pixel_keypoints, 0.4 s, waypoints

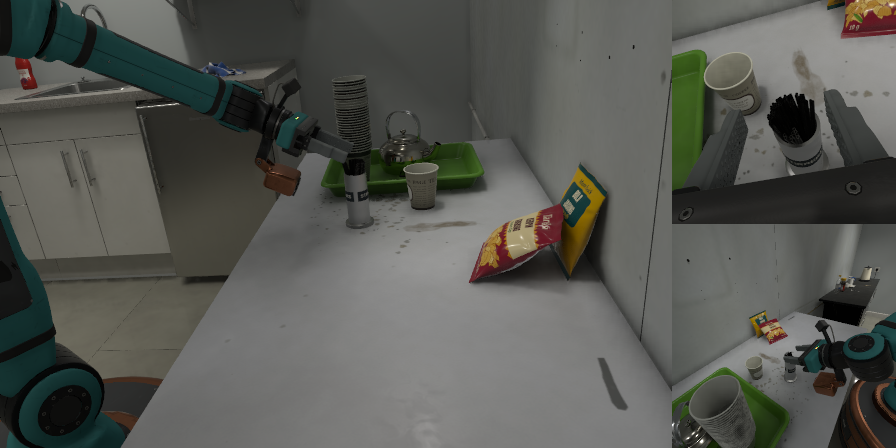R 15 -141 1070, 92 39 -2, -18 38 -91, 60. Camera 431, -11 -92 -38

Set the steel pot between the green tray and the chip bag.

R456325450500380496505397480
